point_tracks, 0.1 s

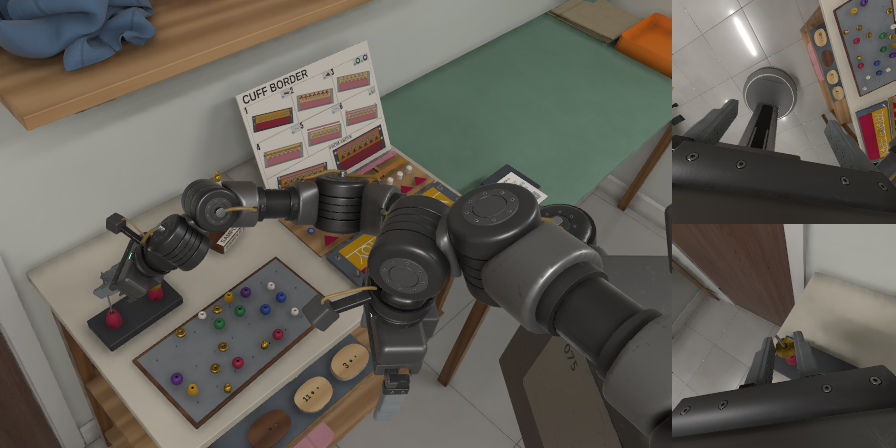R -416 109 1088, -78 38 50, 9 -72 69, 25. L 48 162 702, -12 68 73, -9 -74 67, 110. Base. Camera 1060, 12 -68 -73
0: (145.7, 260.4, 1.028)
1: (99.8, 293.4, 1.073)
2: (108.7, 273.8, 1.104)
10: (395.5, 302.3, 0.615)
11: (368.7, 315.4, 0.746)
12: (384.0, 415.3, 0.658)
base: (0.000, 0.000, 0.000)

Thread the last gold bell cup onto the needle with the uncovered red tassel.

0: (148.5, 272.5, 1.054)
1: (104.0, 303.0, 1.100)
2: (111.5, 286.0, 1.127)
10: (395.7, 302.1, 0.615)
11: (368.8, 315.2, 0.746)
12: (384.2, 415.1, 0.659)
